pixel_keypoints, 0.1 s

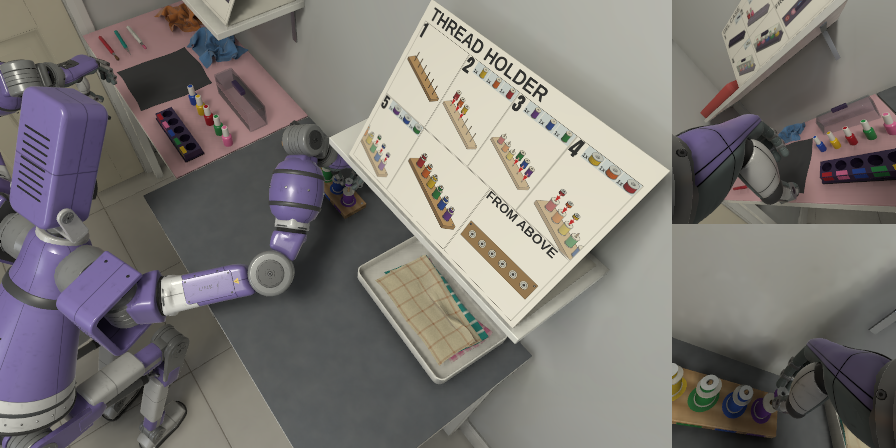R 31 -112 1263, 3 55 83, 95 -28 15, 12, tips 15 33 125, 21 60 125, 4 61 126, -13 53 122. L -598 -351 1302, 16 28 95, -44 88 -18, 40, tips 15 -19 124, 21 -74 126, 4 -74 125, -13 -74 122. Base. Camera 1081, 0 -56 -83

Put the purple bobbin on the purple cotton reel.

R511385501507435502515432500t501510497i500494498m500495499r500500500 L240257500265310501275285499t500500500i500501500m500501500r500500500 B500500500
